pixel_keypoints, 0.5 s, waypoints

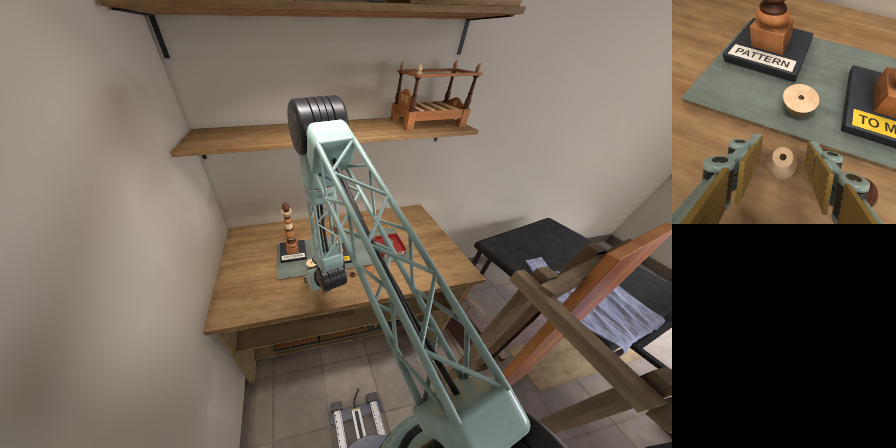R -101 252 1096, -25 23 94, 92 -25 31, 56. Base. Camera 934, 0 -78 -63

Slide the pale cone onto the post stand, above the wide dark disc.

R483580513472582515483576509
